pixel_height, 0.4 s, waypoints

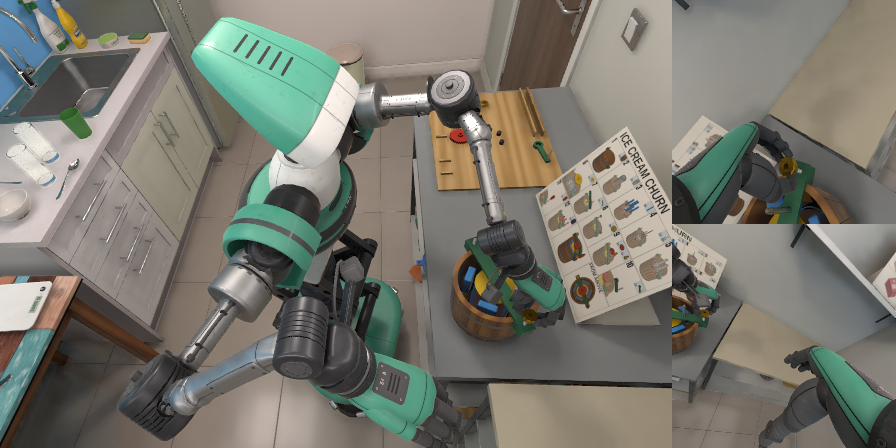R 21 574 126, 0 100 0, 94 0 -33, 96, tips 15 -12 123, 21 106 124, 4 106 125, -13 107 122, -28 104 102. L 302 802 332, 0 100 0, -87 0 49, 22, tips 15 -27 124, 24 -64 125, 6 -64 125, -10 -43 56, -22 -42 51. Base. Camera 1004, -10 80 60, 99 13 0

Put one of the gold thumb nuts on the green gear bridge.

R404399430t500500500 L529315193500500500485t501489497i499507498m500506498r500500500l500500500 B500500500
